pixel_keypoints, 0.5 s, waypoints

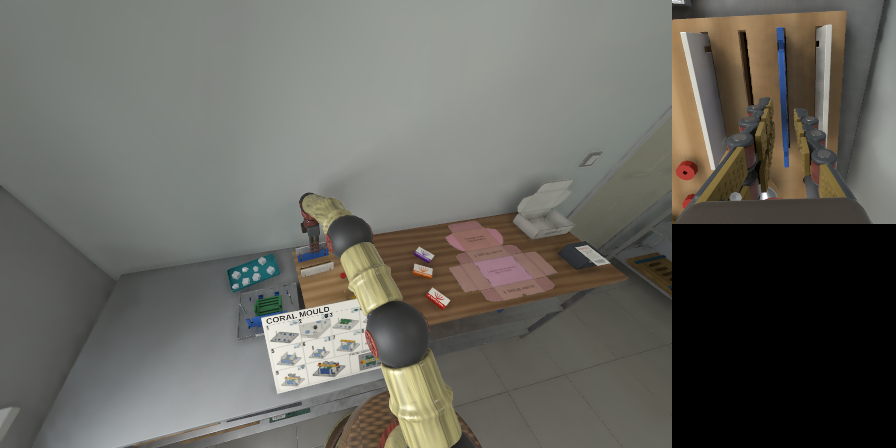R -107 115 1127, -1 72 69, -30 -66 69, 20. Base. Camera 1833, 0 -72 -70

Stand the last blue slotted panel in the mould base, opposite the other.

R475514518478543517476534517 B500500500
